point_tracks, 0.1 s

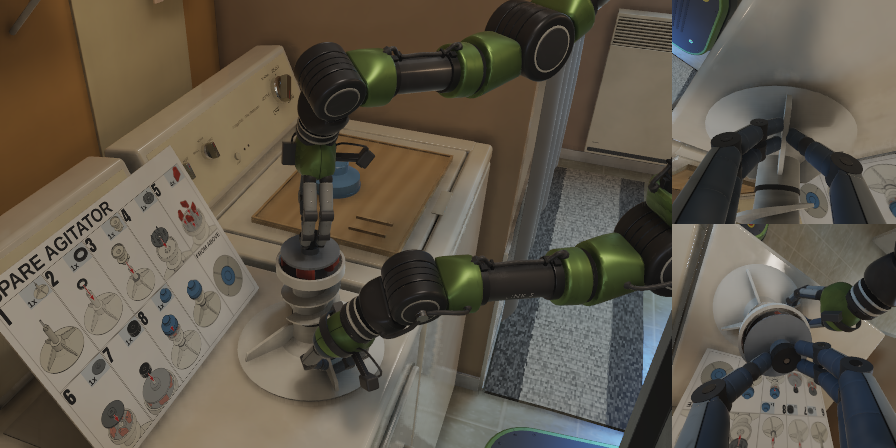R -37 12 972, -6 95 29, 23 30 -93, 24, tips 0 -20 145, 12 20 147, -12 21 147. L -9 209 1011, -19 51 84, -92 21 -34, 0, tips 0 9 145, 12 -7 146, -12 -8 146. Base. Camera 776, 1 -83 -56
0: (313.7, 150.5, 0.937)
1: (306.7, 227.0, 0.992)
2: (312.4, 236.2, 0.952)
3: (0.000, -0.020, 0.145)
4: (0.012, 0.020, 0.147)
5: (-0.012, 0.021, 0.147)
10: (345.3, 331.7, 0.910)
11: (323.0, 362.7, 1.008)
12: (335.1, 358.9, 1.015)
13: (0.000, 0.009, 0.145)
14: (0.012, -0.007, 0.146)
15: (-0.012, -0.008, 0.146)
base: (0.000, 0.000, 0.000)

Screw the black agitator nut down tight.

0: (326.6, 152.4, 0.936)
1: (314.7, 229.6, 0.985)
2: (307.8, 234.3, 0.958)
3: (0.000, -0.010, 0.142)
4: (0.012, 0.012, 0.144)
5: (-0.012, 0.013, 0.144)
10: (345.4, 330.9, 0.909)
11: (322.8, 361.9, 1.007)
12: (335.2, 358.1, 1.014)
13: (0.000, -0.015, 0.132)
14: (0.012, 0.015, 0.134)
15: (-0.012, 0.017, 0.131)
